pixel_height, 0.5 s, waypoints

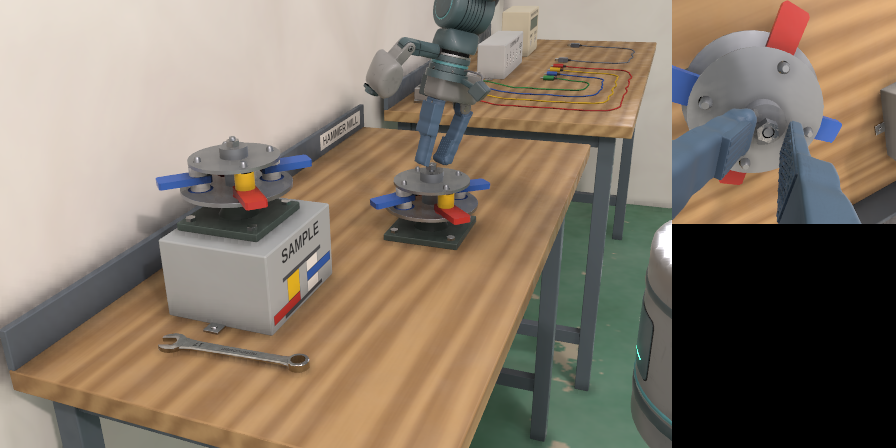R 135 394 1204, -25 96 -12, -85 -28 -44, 25. Camera 530, -2 39 92, 100 4 0

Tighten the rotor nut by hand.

R430158136498363500500
